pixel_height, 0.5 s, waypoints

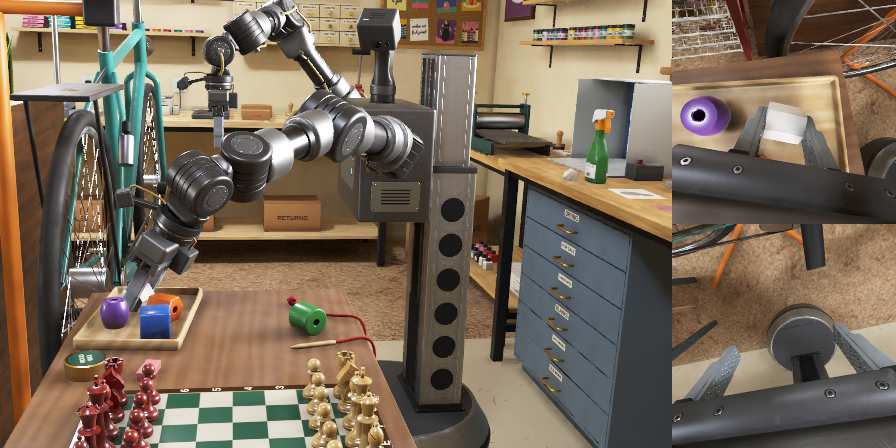R -276 217 1794, 0 100 0, -13 0 99, 110. L -289 368 1069, -48 86 13, 26 0 97, 40. Camera 393, 1 23 97, 100 -3 0

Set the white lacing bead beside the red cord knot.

R218139177 L154259079499487497490
